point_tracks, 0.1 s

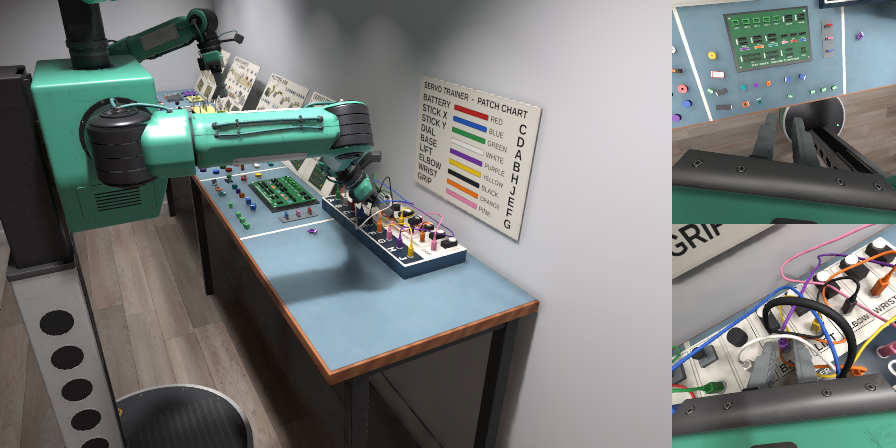R 145 -42 1428, 71 62 35, 6 44 -89, 22. L -344 -398 1540, 22 92 31, 12 29 -95, 19. Base. Camera 669, 0 -90 -44
0: (357.1, 180.7, 1.386)
1: (385.3, 205.1, 1.447)
2: (387.5, 211.3, 1.409)
10: (210.5, 51.7, 1.502)
11: (221.5, 92.7, 1.522)
12: (222.7, 92.1, 1.559)
base: (0.000, 0.000, 0.000)

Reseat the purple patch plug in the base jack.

0: (358.4, 182.3, 1.385)
1: (386.4, 206.3, 1.447)
2: (388.9, 212.5, 1.410)
10: (210.5, 51.8, 1.503)
11: (221.5, 92.7, 1.522)
12: (222.7, 92.1, 1.559)
